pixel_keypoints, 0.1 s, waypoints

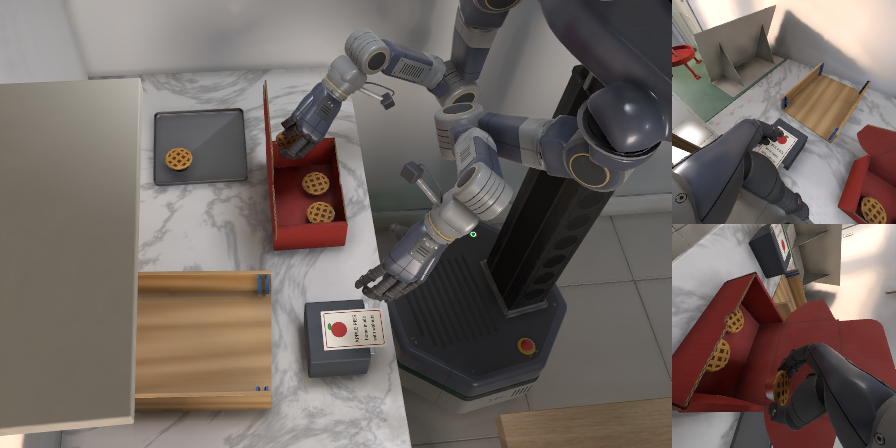R -90 -168 1512, -64 28 71, -24 81 -53, 44, tips 14 17 124, 24 75 125, 6 76 125, -10 42 59, -22 40 53. L 74 56 1285, -39 10 91, 48 -83 29, 96, tips 15 12 123, 21 -106 124, 4 -106 125, -13 -107 122, -28 -104 102. Base. Camera 1321, 6 -54 -84

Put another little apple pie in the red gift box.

R490365502457383500449410505t500505499i500498500m500498500r500499501l501500501 L576541500557506500526590500 B500499500
